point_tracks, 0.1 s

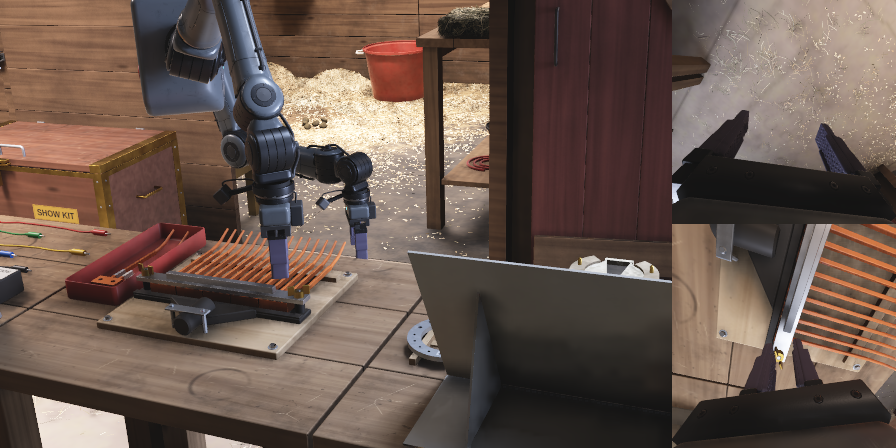R -95 74 1554, 5 93 35, -4 -35 94, 26. L 57 59 2290, 6 93 35, -11 -34 93, 94. Base. Camera 1561, -6 -93 -35
0: (273.6, 199.7, 1.512)
1: (278.9, 271.6, 1.532)
2: (279.4, 260.9, 1.576)
10: (355.4, 201.4, 2.248)
11: (354.9, 238.3, 2.344)
12: (360.9, 255.0, 2.237)
base: (0.000, 0.000, 0.000)

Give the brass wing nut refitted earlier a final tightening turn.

0: (289.5, 207.5, 1.504)
1: (295.5, 279.6, 1.525)
2: (293.7, 268.8, 1.568)
10: (355.5, 201.4, 2.249)
11: (354.9, 238.3, 2.344)
12: (360.9, 255.0, 2.238)
